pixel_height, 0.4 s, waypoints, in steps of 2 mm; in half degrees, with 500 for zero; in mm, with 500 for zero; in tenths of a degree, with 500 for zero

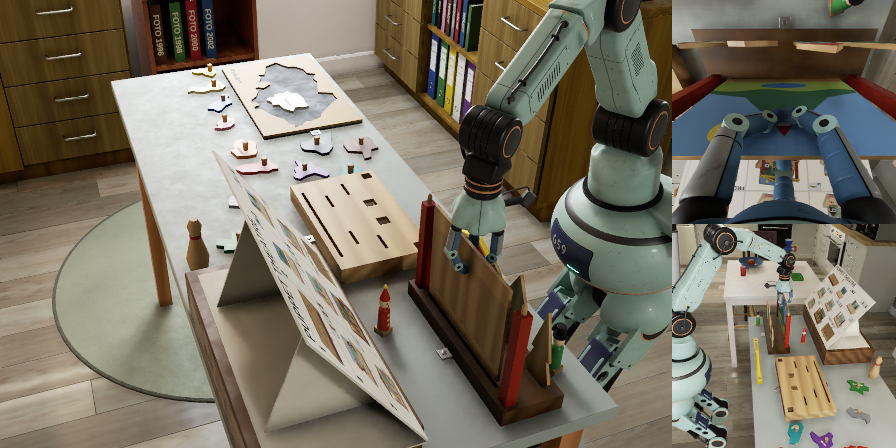R 235 821 1046, -1 100 0, -16 0 -99, 0, tips 0 -7 145, 5 1 145, -11 6 146. Base. Camera 1878, 0 58 82, 100 -1 0

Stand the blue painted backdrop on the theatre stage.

R482182610500500500526t500522485i472486473m531483474 B500500500
